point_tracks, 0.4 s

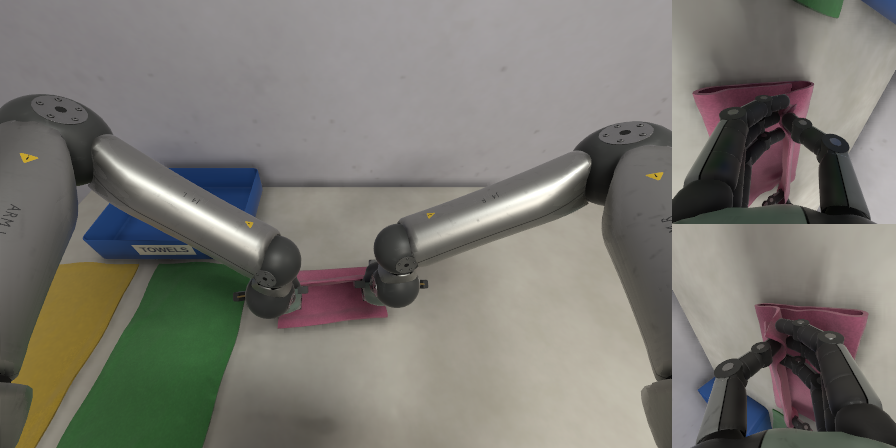R 91 146 685, -3 20 98, 5 98 -20, 3, tips 0 -12 144, 23 0 144, 0 9 146, -23 -2 145. L -114 159 672, -4 20 98, -5 -98 20, 1, tips 0 7 143, 23 -3 144, 0 -12 147, -23 -4 145. Base. Head 0 48. Camera 665, 0 -67 -75
0: (381.0, 282.1, 0.567)
1: (371.1, 276.7, 0.687)
2: (371.9, 286.3, 0.682)
3: (0.000, -0.012, 0.144)
4: (0.023, 0.000, 0.144)
5: (0.000, 0.009, 0.146)
6: (-0.023, -0.002, 0.145)
10: (280.5, 290.0, 0.554)
11: (288.2, 283.6, 0.674)
12: (288.4, 292.4, 0.670)
13: (0.000, 0.007, 0.143)
14: (0.023, -0.003, 0.144)
15: (0.000, -0.012, 0.147)
16: (-0.023, -0.004, 0.145)
base: (0.000, 0.000, 0.000)
head: (-0.002, 0.837)

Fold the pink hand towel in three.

0: (381.6, 294.0, 0.568)
1: (371.6, 284.0, 0.689)
2: (372.1, 292.2, 0.686)
3: (0.000, -0.001, 0.139)
4: (0.023, -0.003, 0.143)
5: (0.000, 0.001, 0.144)
6: (-0.023, -0.006, 0.143)
10: (281.2, 302.4, 0.555)
11: (288.7, 290.5, 0.676)
12: (288.9, 298.8, 0.673)
13: (0.000, -0.002, 0.139)
15: (0.000, -0.002, 0.144)
16: (-0.023, -0.002, 0.144)
